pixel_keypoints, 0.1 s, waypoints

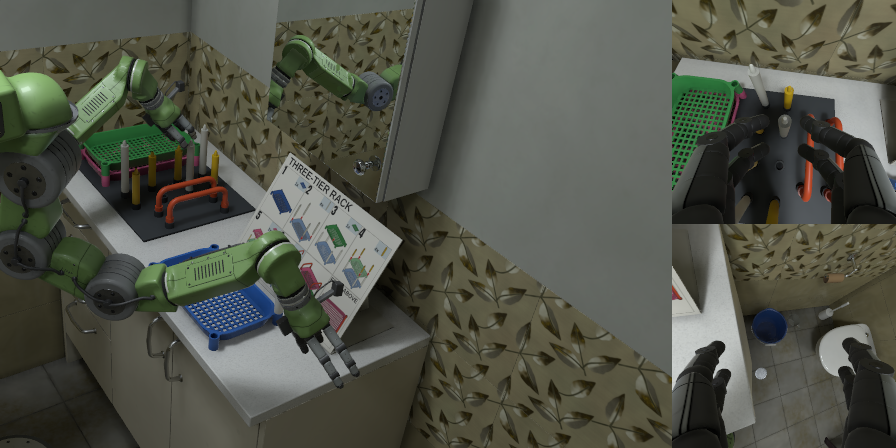R -15 259 1447, 37 80 47, 46 28 -84, 126, tips 18 -74 147, 18 74 147, -18 74 147, -18 -74 147. L -408 -233 1993, 30 48 82, 70 47 -54, 34, tips 19 25 147, 18 -25 147, -18 -25 147, -18 25 147. Base. Camera 1142, 14 -83 -54

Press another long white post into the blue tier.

R467630499474675499509724500i500500500m500500500 L324327500351373501342363499t500500500i500501500m500501500r500499500 B500500500
